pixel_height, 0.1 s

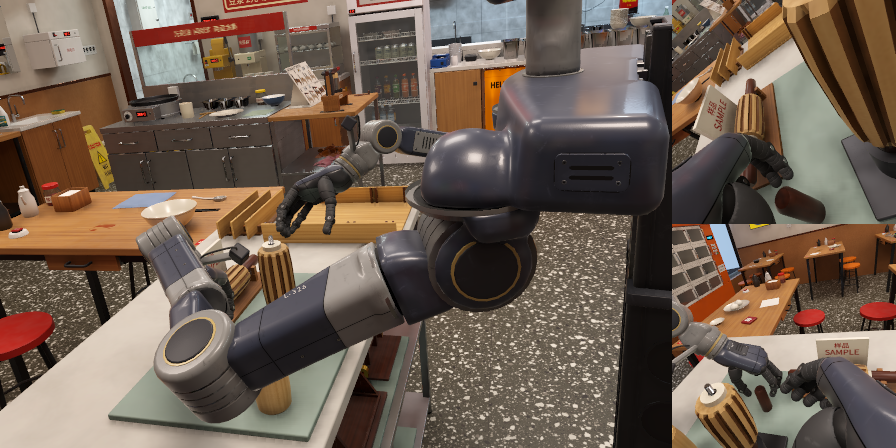R -103 366 959, -25 67 -70, -94 0 34, 76, tips 15 1 124, 21 92 126, 4 92 125, -13 93 122, -27 93 108. L -271 503 882, 0 100 0, -6 0 -100, 45, tips 15 -17 125, 24 -76 125, 6 -77 125, -10 -40 66, -21 -39 60. Base. Camera 581, -4 36 93, 99 12 0

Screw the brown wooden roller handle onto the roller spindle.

R303226216t500499500i500500500m500500500r500500500l500501500 L220322076500500500499t500500500i500499500m500500500r500500500l500500500
